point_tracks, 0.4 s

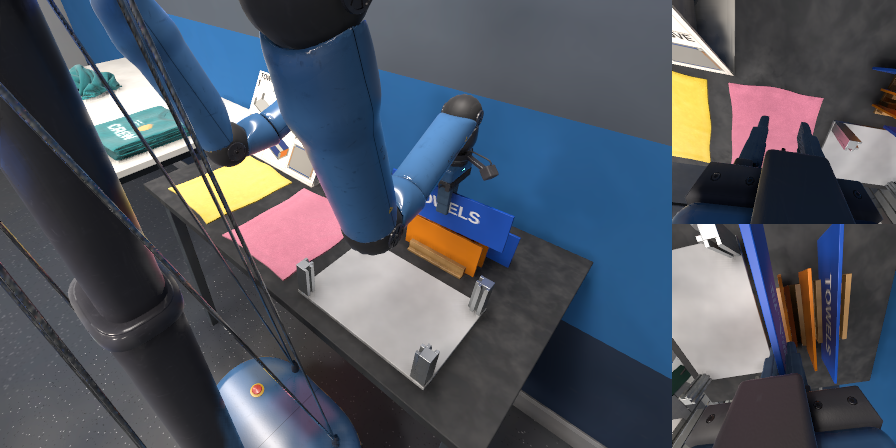R 255 -42 865, 4 78 63, 68 -48 55, 10. L 0 -195 1043, 1 77 63, 73 43 -54, 42. Base. Camera 1502, -1 -77 -64
0: (452.3, 159.9, 0.789)
1: (440.6, 208.1, 0.856)
2: (447.3, 202.4, 0.873)
10: (334.3, 113.0, 0.967)
11: (343.0, 157.5, 1.027)
12: (327.0, 150.3, 1.060)
base: (0.000, 0.000, 0.000)

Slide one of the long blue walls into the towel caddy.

0: (433.1, 174.8, 0.758)
1: (423.9, 222.9, 0.827)
2: (428.7, 218.7, 0.838)
10: (334.3, 112.9, 0.967)
11: (343.0, 157.5, 1.027)
12: (327.0, 150.2, 1.060)
